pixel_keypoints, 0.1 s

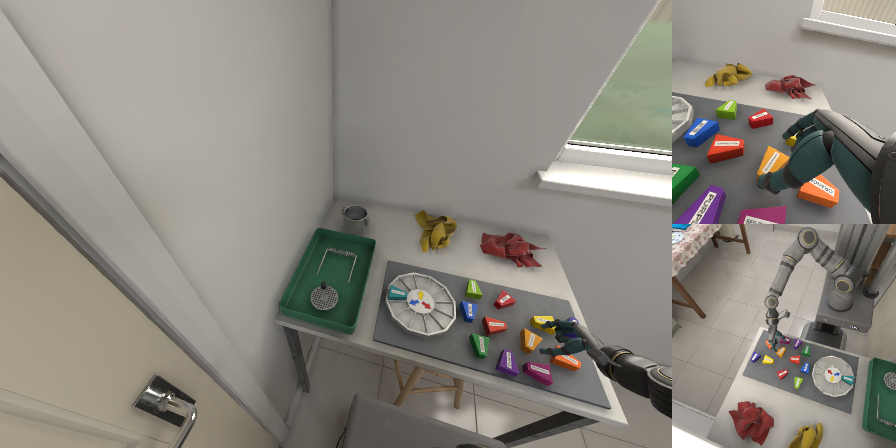R 506 275 623, -48 39 79, 54 -58 61, 39, tips 12 4 104, 12 74 105, 5 36 62. Base. Camera 704, 0 -73 -69

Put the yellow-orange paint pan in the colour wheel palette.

R785679485713690491717657494t500500500i500500500m500500500 B500500500
